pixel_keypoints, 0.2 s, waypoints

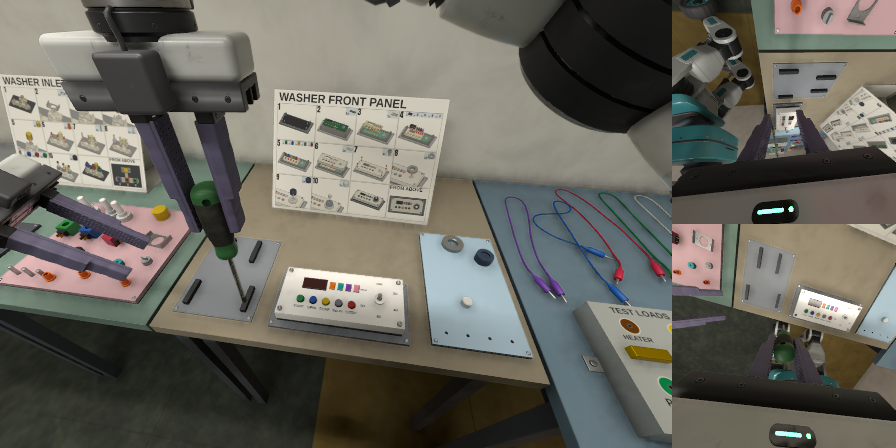R -132 -7 290, 0 78 63, 100 1 -1, 32. L -300 45 381, 70 49 52, -3 -70 71, 46. Base. Camera 450, 0 -71 -70

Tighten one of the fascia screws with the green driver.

R339316499371489499390490500 L186483500 B500500500
